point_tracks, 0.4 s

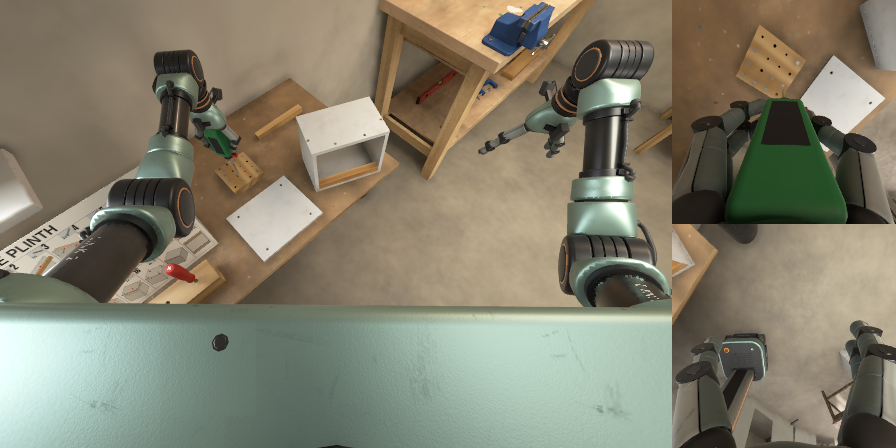R 431 -176 662, 0 31 95, 100 -1 0, 126, tips 0 -79 143, 12 78 144, -12 78 145. L -313 -218 782, 2 41 91, 96 25 -13, 35, tips 0 26 145, 12 -26 146, -12 -26 146. Base. Camera 820, 0 -42 -91
0: (554.5, 114.2, 0.548)
1: (485.8, 148.9, 0.661)
2: (547.2, 148.4, 0.662)
3: (0.000, -0.079, 0.143)
4: (0.012, 0.078, 0.144)
5: (-0.012, 0.078, 0.145)
10: (204.2, 112.4, 0.672)
11: (232.2, 147.4, 0.778)
12: (214.4, 143.2, 0.785)
13: (0.000, 0.026, 0.145)
14: (0.012, -0.026, 0.146)
15: (-0.012, -0.026, 0.146)
base: (0.000, 0.000, 0.000)

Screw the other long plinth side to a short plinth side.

0: (554.6, 114.3, 0.547)
1: (486.0, 149.0, 0.661)
2: (547.4, 148.5, 0.662)
4: (0.012, 0.078, 0.145)
10: (207.8, 117.6, 0.691)
11: (231.9, 150.9, 0.797)
12: (219.1, 147.9, 0.802)
13: (0.000, -0.015, 0.121)
14: (0.012, 0.009, 0.131)
15: (-0.012, 0.009, 0.131)
